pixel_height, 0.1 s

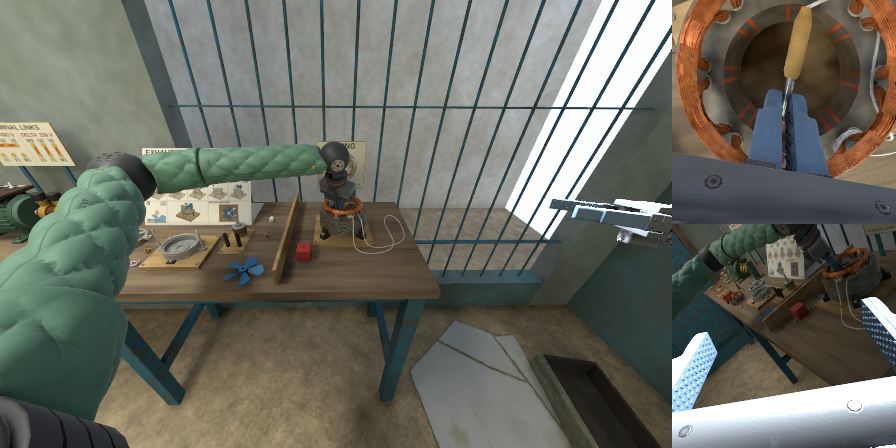R 421 190 354, -87 7 49, 49 29 82, 110. L 15 383 703, 9 95 30, 85 8 -52, 5. Camera 492, 0 54 84, 100 -1 0

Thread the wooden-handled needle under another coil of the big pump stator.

R568207303500500500500 L339208109499492497495
